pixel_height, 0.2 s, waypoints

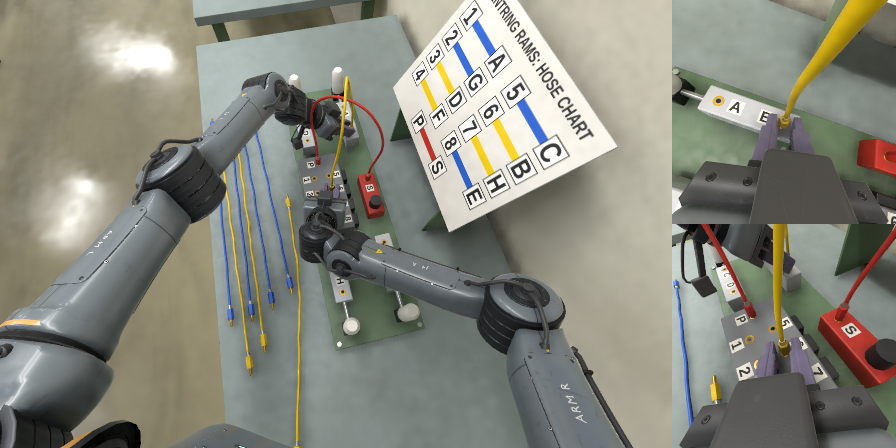R -12 684 359, 13 53 84, 99 -5 -13, 20. L 32 683 556, 66 70 28, 39 0 -92, 20. Base. Camera 754, 0 93 36, 100 0 0

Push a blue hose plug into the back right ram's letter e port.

R329191081500500500500 L341127081
